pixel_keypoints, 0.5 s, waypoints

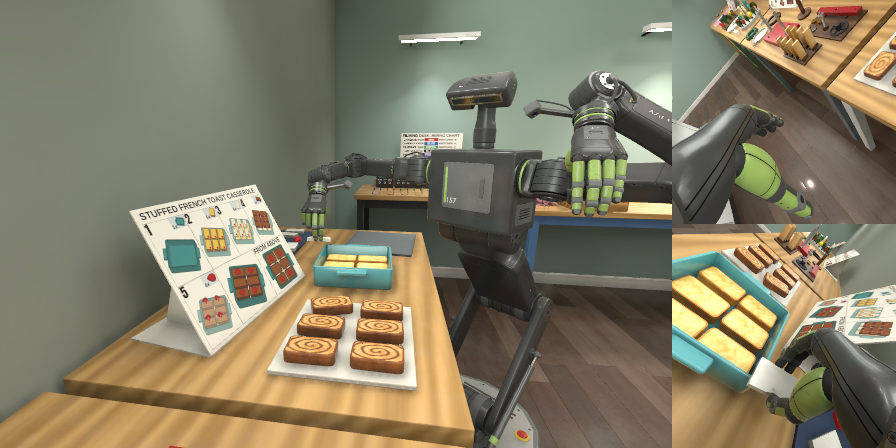R -54 38 1148, -1 100 7, -8 7 -99, 34, tips 15 22 125, 23 71 126, 6 71 125, -10 41 65, -22 39 58. L 427 -38 630, -1 98 22, 45 -19 87, 96, tips 15 12 123, 21 -106 124, 4 -106 125, -13 -107 122, -28 -104 102. Base. Camera 1247, 0 -97 -23

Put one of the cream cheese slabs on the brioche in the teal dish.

R513466409513527397511528402t500502500i500499500m500500500r500500499l500500500 L749363499733461499743475499 B500500500
